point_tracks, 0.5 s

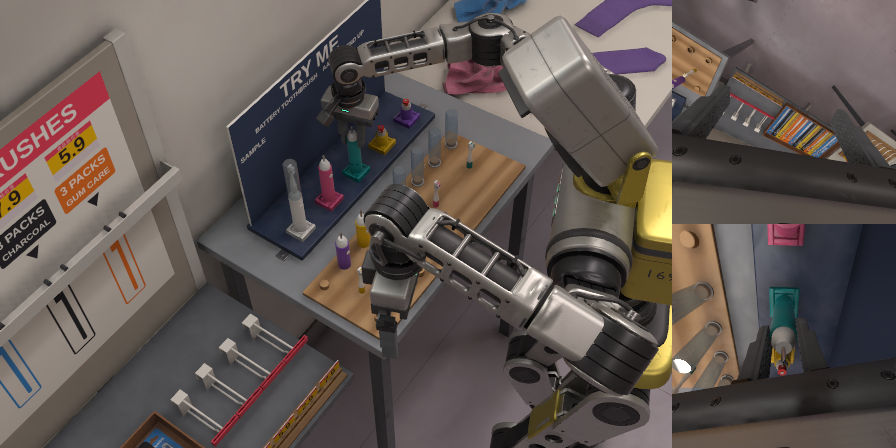R 37 -183 1940, 8 63 77, -92 -25 30, 27. L 88 122 1233, 8 63 77, -27 76 -59, 110. Base. Camera 1514, -8 -63 -77
0: (348.2, 96.9, 1.847)
1: (362.2, 140.3, 1.933)
2: (342.0, 135.5, 1.947)
10: (396.9, 259.6, 1.140)
11: (388.1, 352.2, 1.195)
12: (409.5, 274.2, 1.272)
base: (0.000, 0.000, 0.000)

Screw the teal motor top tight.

0: (348.3, 96.9, 1.847)
1: (356.1, 144.3, 1.927)
2: (348.0, 131.6, 1.953)
10: (396.9, 259.7, 1.140)
11: (388.0, 352.3, 1.195)
12: (409.5, 274.3, 1.272)
